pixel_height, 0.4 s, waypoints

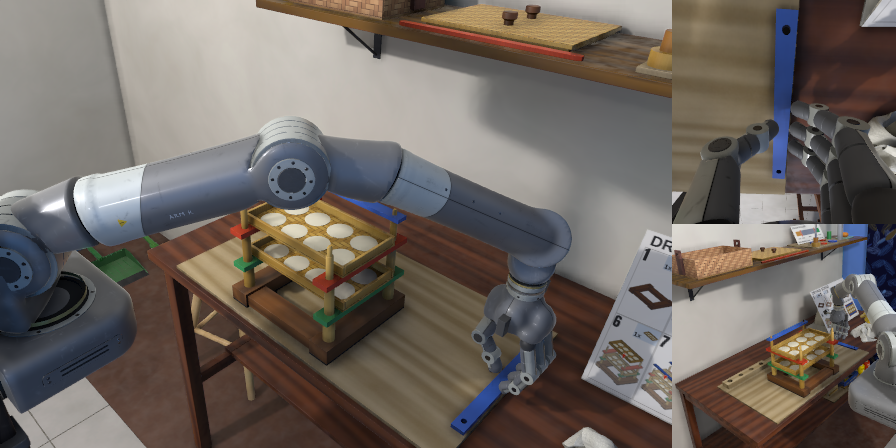R 315 727 707, 0 100 0, 72 0 -69, 14, tips 0 -19 176, 30 18 178, 0 18 178, -30 18 178. Camera 786, 1 52 85, 100 -2 0

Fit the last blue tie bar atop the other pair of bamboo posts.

R503375039500500500501t500500500i500500500m500501500r500500500
